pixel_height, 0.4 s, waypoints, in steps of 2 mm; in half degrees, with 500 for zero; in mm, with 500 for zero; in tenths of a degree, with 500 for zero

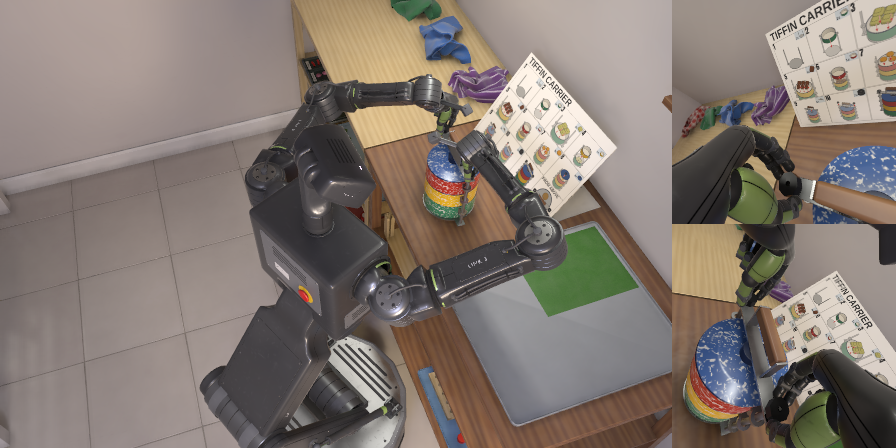R 308 1248 1104, -1 100 -1, 45 1 89, 22, tips 15 27 124, 23 64 125, 6 63 125, -10 41 60, -21 40 54. L 257 1243 1273, 1 100 0, -53 1 -85, 25, tips 15 -27 125, 24 -67 125, 6 -66 125, -9 -40 66, -21 -39 59. Base. Camera 2286, -3 80 60, 100 4 0

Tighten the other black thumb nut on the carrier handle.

R469172519500500500484t501511497i499495499m500493498r500501497l500501498 L443125521501588501480t502476492i498512497m499509496r500500496l500500497 B500500500
